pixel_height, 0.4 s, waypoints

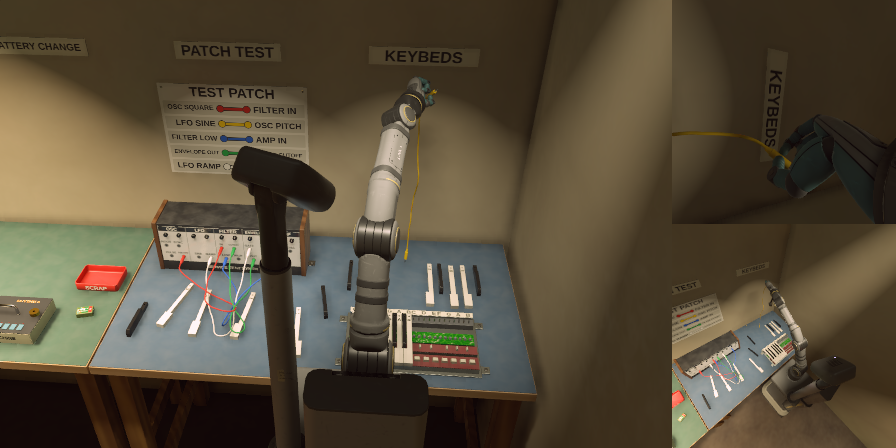R 245 654 1486, 73 39 56, -25 -61 75, 1, tips 17 30 90, 16 47 92, 6 38 52. Base. Camera 1244, 0 58 81, 100 0 0

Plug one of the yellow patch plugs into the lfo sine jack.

R415074656515495499499t501517490i504484488m500500500 B500500500
